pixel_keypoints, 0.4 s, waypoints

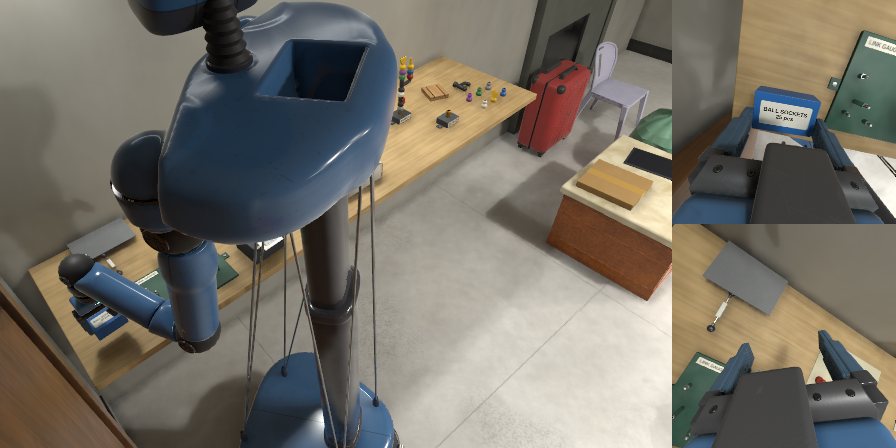R -593 -60 1494, -39 32 86, 15 -90 40, 94. L -607 248 1294, -6 64 76, 70 -52 49, 85. Base. Camera 2049, -4 -71 -70

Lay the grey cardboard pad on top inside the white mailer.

R291484520291512538288458505 L255606437277622446249666433 B500500500
